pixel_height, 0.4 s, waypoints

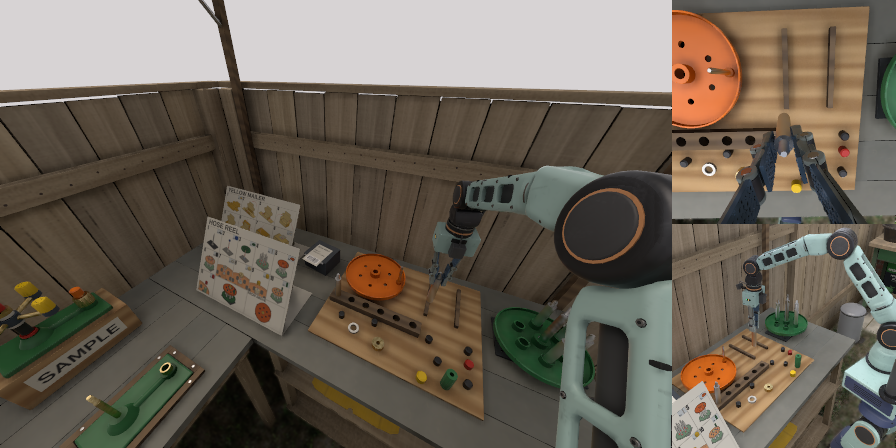R 310 519 464, -1 100 2, 97 1 -23, 20. Base. Camera 727, 0 57 82, 100 0 0

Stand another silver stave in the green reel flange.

R490287198500512499480 B500500500
